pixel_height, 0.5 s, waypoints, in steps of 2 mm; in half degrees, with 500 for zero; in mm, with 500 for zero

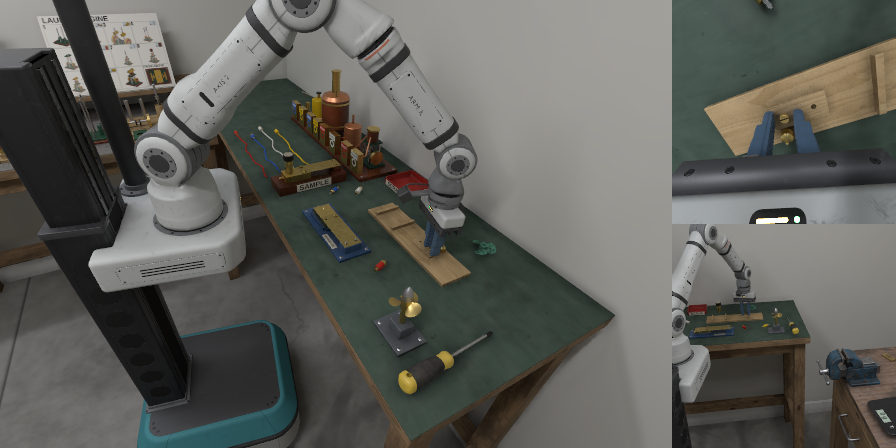R 232 516 596, 0 100 -1, -21 1 98, 22. Camera 1426, 2 61 79, 100 -3 0

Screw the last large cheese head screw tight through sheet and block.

R431244457500500500478
